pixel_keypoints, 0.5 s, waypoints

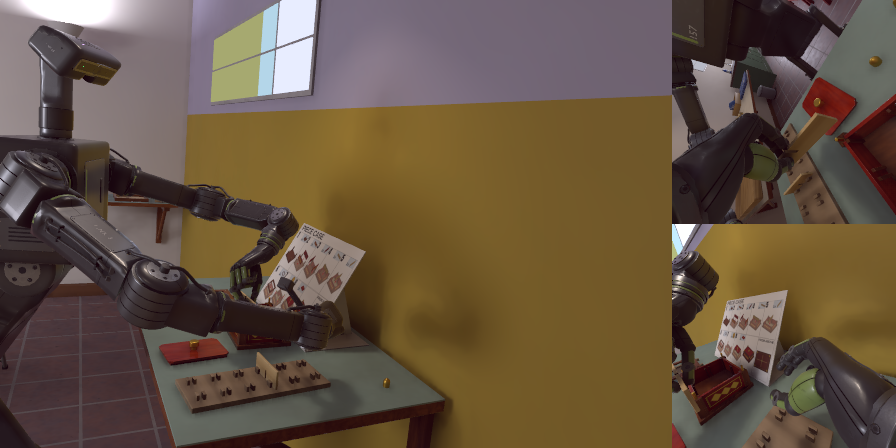R -64 230 1163, -44 44 78, 71 -37 60, 30, tips 15 25 124, 24 70 126, 6 70 126, -10 40 66, -22 39 60. L -210 186 1229, 13 95 -28, 89 1 45, 1, tips 15 -39 124, 22 -55 125, 4 -55 125, -10 -41 66, -22 -39 60. Base. Camera 535, 10 -98 -15

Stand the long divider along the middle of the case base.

R494624501462658499480640502t500500500i500500500m500500500r500500499l500500500 L419543597424607597420608601t500491497i499505499m500503498r500500500l500500500 B500500500
